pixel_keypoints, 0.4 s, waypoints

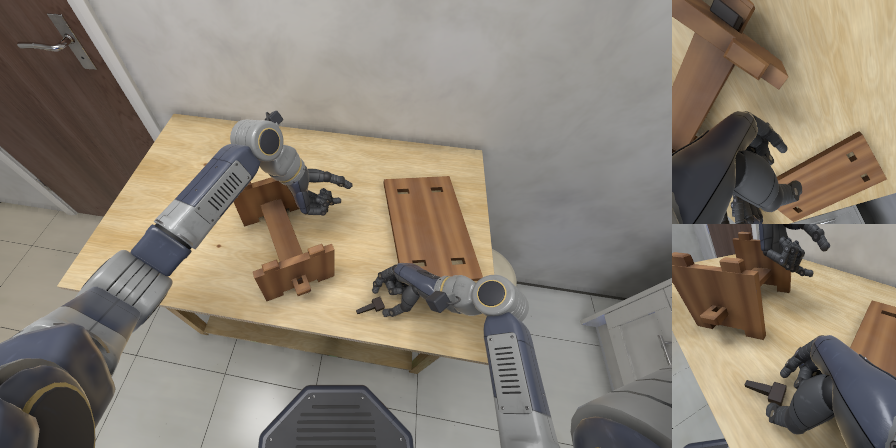R 97 159 684, -54 62 57, -36 -78 51, 22, tips 15 21 125, 15 73 125, 6 43 74, -10 40 66, -22 39 60. L 10 -69 722, 91 11 39, 39 -54 -75, 25, tips 15 -19 124, 15 -74 125, 7 -43 74, -10 -40 66, -21 -39 60. Base. Head 0 57. Camera 689, 0 -54 -84

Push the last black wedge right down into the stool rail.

R581572517546627518540604513t500500500i500499500m499500500r500500499l500500500 L451439500507444504501460497t500500500m500500500r500500500l501500500
